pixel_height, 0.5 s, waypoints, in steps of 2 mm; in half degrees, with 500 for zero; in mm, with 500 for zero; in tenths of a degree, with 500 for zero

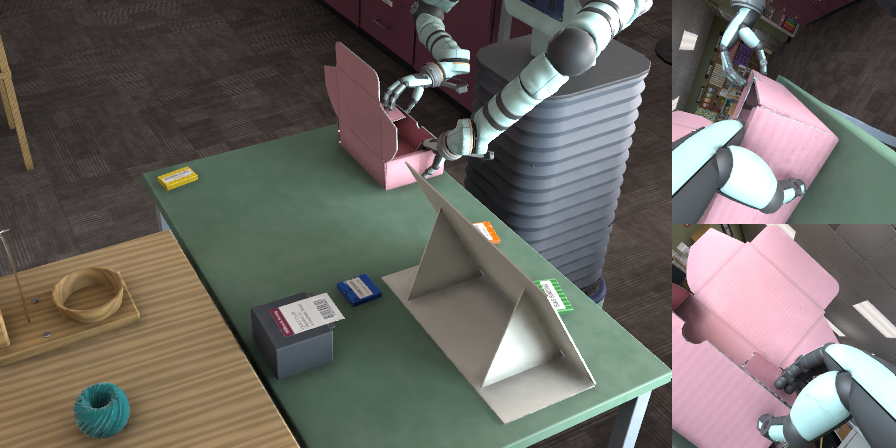R 151 1029 1883, -49 78 -38, -72 -61 -33, 32, tips 13 20 104, 18 61 105, 4 67 105. L 201 1080 1675, -34 94 3, 42 18 -89, 4, tips 15 -30 104, 21 -46 104, 3 -47 105. Base. Camera 1901, 0 59 81, 100 0 0

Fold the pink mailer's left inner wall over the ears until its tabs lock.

R396110434500501499485t500502500i500497499m500494499 L422176403490499504501t500501500i500499500m500499500 B500500500
